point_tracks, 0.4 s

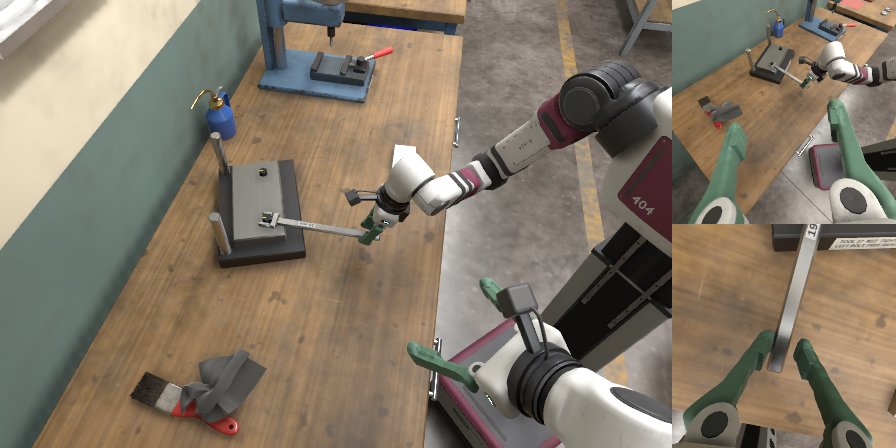R 71 16 1017, -34 53 78, 16 -78 60, 28. L 139 114 523, -37 -22 90, 77 -61 17, 100. Camera 900, 0 -60 -80
0: (389.6, 200.2, 0.924)
1: (365.1, 238.8, 1.003)
2: (367.7, 222.0, 1.031)
10: (535.1, 375.6, 0.415)
11: (491.9, 288.0, 0.533)
12: (416.7, 355.5, 0.513)

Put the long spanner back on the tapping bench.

0: (372.1, 197.1, 0.924)
1: (353.4, 236.8, 1.006)
2: (356.2, 220.3, 1.034)
10: (535.8, 376.1, 0.414)
11: (492.1, 288.3, 0.533)
12: (417.1, 356.0, 0.512)
